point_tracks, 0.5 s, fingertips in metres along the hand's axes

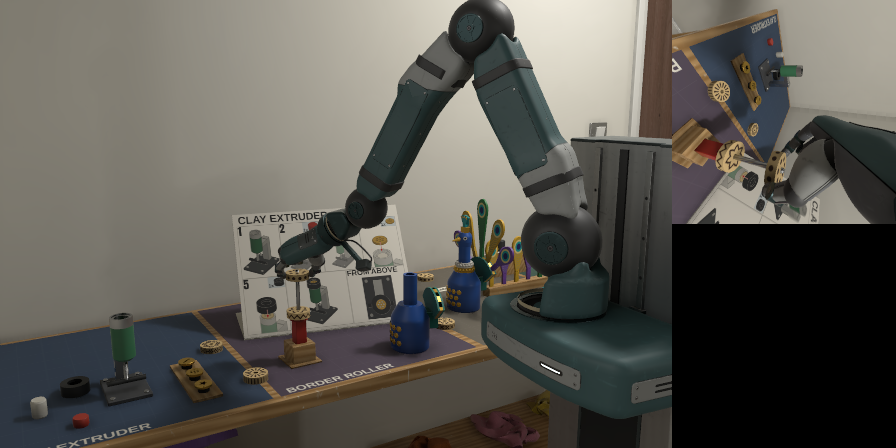R -79 100 1271, -12 54 84, -98 5 -17, 27, tips 15 17 124, 15 74 125, 6 45 63. Base. Camera 1328, -2 -98 -19
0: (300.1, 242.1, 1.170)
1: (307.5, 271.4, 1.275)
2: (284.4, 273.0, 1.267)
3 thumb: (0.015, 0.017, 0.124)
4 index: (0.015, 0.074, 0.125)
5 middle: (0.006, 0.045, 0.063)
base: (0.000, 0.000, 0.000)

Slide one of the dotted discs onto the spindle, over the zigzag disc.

0: (301.1, 272.3, 1.182)
1: (304.7, 299.2, 1.285)
2: (289.2, 300.4, 1.279)
3 thumb: (0.015, 0.030, 0.122)
4 index: (0.016, 0.061, 0.123)
5 middle: (0.006, 0.044, 0.063)
